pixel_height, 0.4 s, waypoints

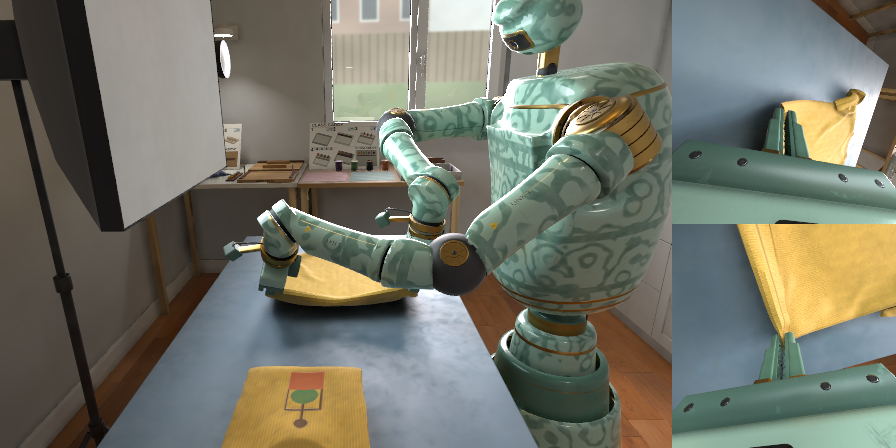R 153 390 813, -12 98 15, 4 -15 99, 5. L -143 391 816, -23 81 54, 9 -53 84, 4. Base. Camera 461, -1 30 95, 100 2 0

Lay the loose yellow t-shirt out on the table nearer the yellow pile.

R415301047496500497502 L269304045501500500502 B500500500
